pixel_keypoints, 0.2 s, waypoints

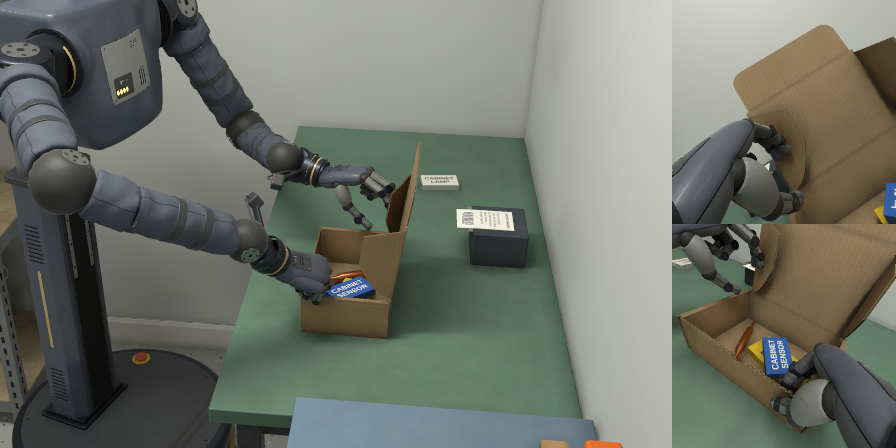R -51 122 1628, -3 59 81, 99 -7 9, 0, tips 17 39 124, 20 51 124, 7 48 124, -10 44 57, -24 41 52. L 82 -16 1723, 59 80 10, -72 47 51, 46, tips 15 -16 125, 24 -77 125, 6 -77 125, -10 -40 66, -22 -39 59. Base. Camera 1785, 2 -86 -50

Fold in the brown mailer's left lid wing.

R469560507462613507473612508t503537480i500487494m497485491r500499500l502500500 L496407506519495507546469505t500499500i500498500m500500500r500500500l500501500 B500500500
